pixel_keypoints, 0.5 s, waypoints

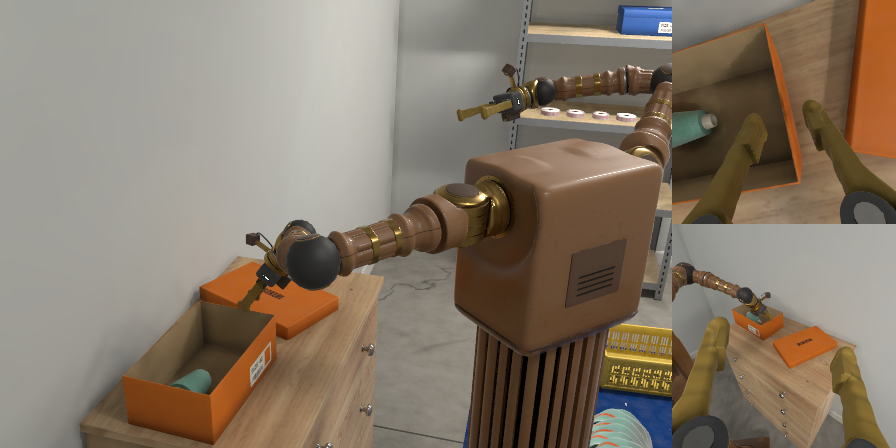R 343 -275 1760, -90 32 -28, -33 -10 94, 100. L -192 167 1585, -55 67 49, 32 -38 87, 38. Camera 1882, 1 -92 -40

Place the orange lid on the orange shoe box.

R675315500 L441586512
